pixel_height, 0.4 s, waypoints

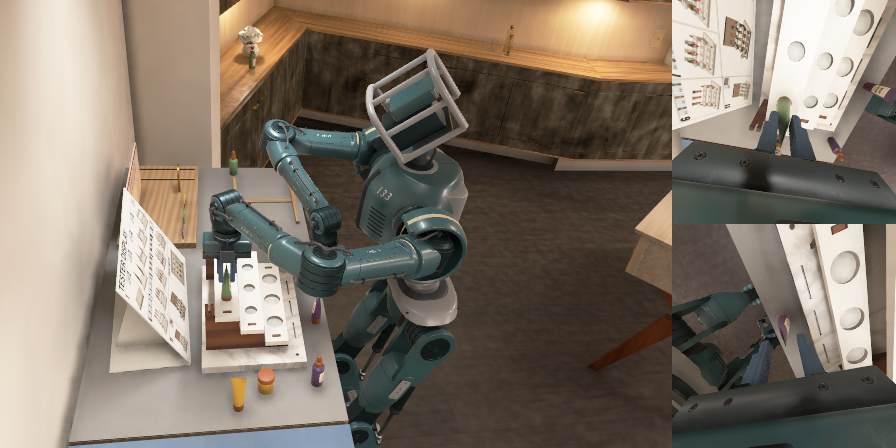R 65 1076 1238, 0 100 0, -100 0 -2, 36. L -165 990 1143, -1 100 0, 99 1 16, 17. Base. Camera 1188, 6 58 82, 99 -10 0

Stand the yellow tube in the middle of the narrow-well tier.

R318284112500501500500 L226276198499500501512 B501499500
